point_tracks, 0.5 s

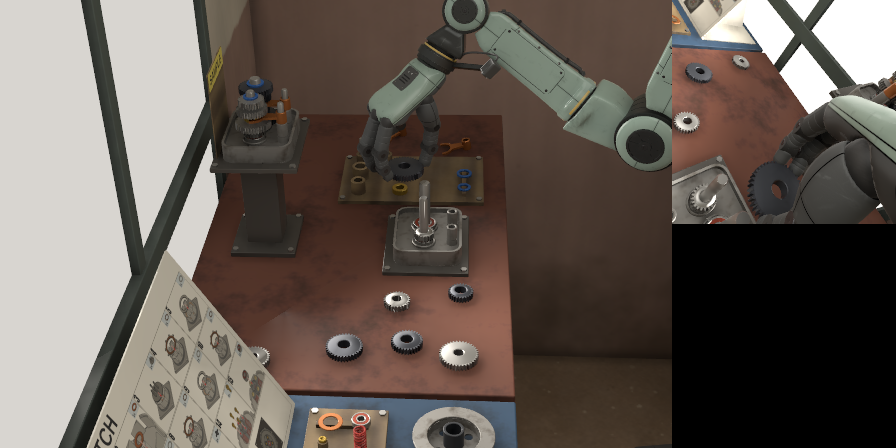R 111 -100 1819, 5 83 55, -91 27 -32, 53, tips 20 19 149, 31 92 150, 8 92 150, -14 51 67. Base. Camera 1079, -5 -83 -55
0: (401.8, 95.5, 1.753)
1: (423.1, 156.2, 1.830)
2: (383.1, 167.3, 1.807)
3: (0.020, 0.019, 0.149)
4: (0.031, 0.092, 0.150)
5: (0.008, 0.092, 0.150)
6: (-0.014, 0.051, 0.067)
base: (0.000, 0.000, 0.000)

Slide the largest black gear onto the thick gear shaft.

0: (422.6, 109.8, 1.769)
1: (439.0, 170.4, 1.844)
2: (407.4, 179.4, 1.825)
3: (0.020, 0.035, 0.147)
4: (0.030, 0.084, 0.149)
5: (0.007, 0.084, 0.148)
